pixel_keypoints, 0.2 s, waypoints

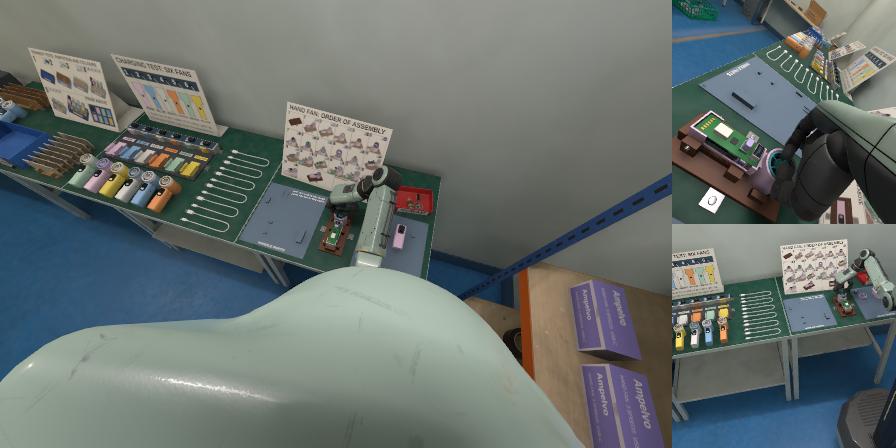R 18 -39 933, -4 48 87, -95 -29 12, 0, tips 22 43 128, 25 68 130, 8 54 75, -14 51 68. Base. Head 19 60. Camera 1649, 0 -50 -87

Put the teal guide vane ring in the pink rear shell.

R506455500507485499500481501t501496500i500503500m500499501r500500500 B500500500 E499500
